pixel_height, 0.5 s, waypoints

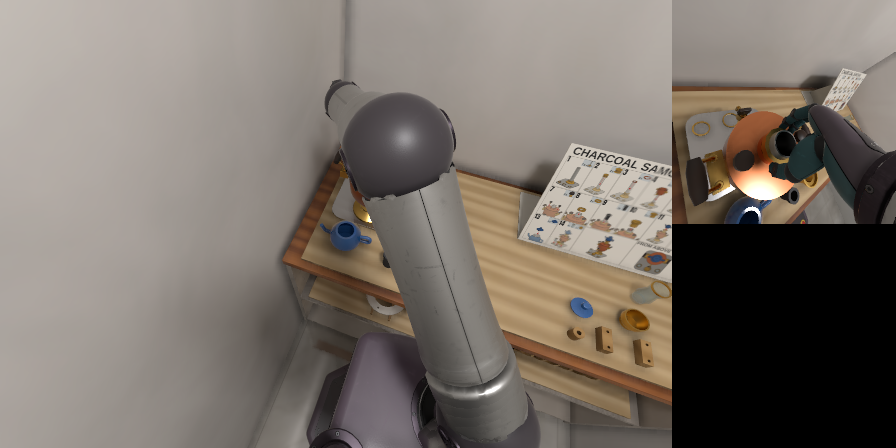R 115 597 558, -1 100 0, 93 1 38, 52, tips 14 12 124, 24 80 125, 6 79 125, -10 41 57, -21 40 52. Base. Camera 857, 0 86 51, 100 0 0

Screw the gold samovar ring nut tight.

R379155263500525499485t504524496i499491499m499489497r499502498l500502498 B500500500
